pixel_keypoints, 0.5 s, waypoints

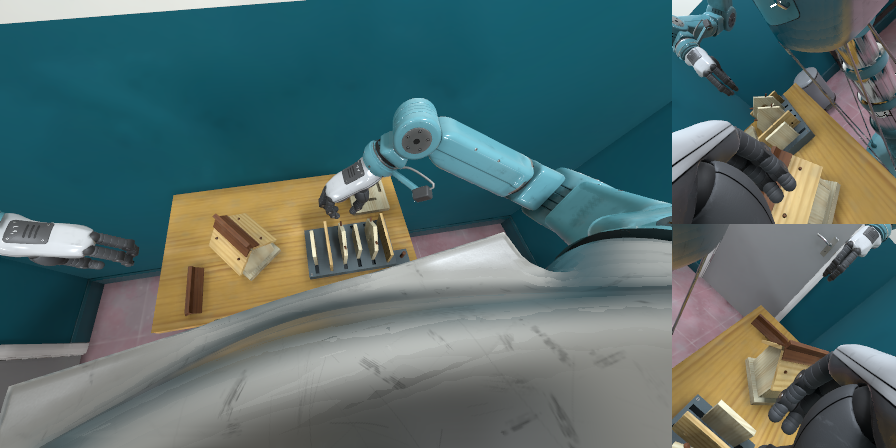R 19 -28 516, 0 44 90, -99 15 -7, 21, tips 15 29 124, 21 65 125, 4 65 125. L -412 69 435, 0 44 90, -98 17 -8, 38, tips 15 -20 124, 21 -73 125, 4 -73 125. Base. Camera 708, 0 -44 -90

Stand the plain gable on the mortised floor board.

R509456613517494591497498591t500500500i500500500m500501500 L237535624280570594313561594t500500500i500499500m500500500
